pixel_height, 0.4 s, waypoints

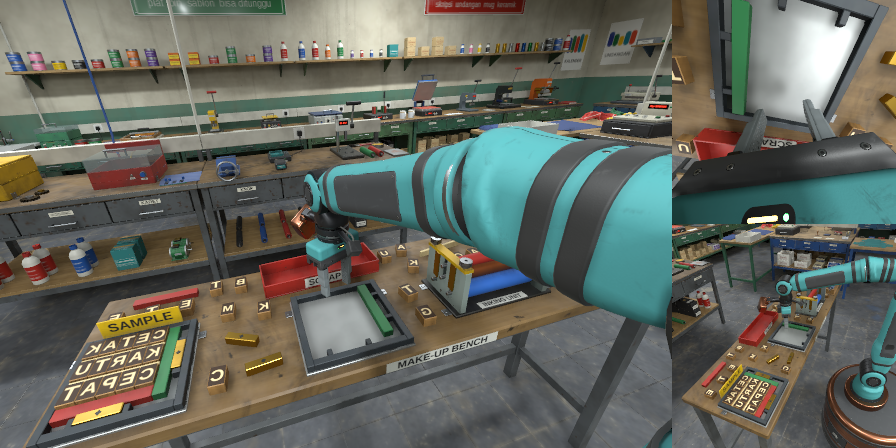R -21 414 555, 1 100 0, -74 1 -67, 52. Camera 498, -2 43 90, 100 5 0

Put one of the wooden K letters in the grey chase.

R290285081499415502500
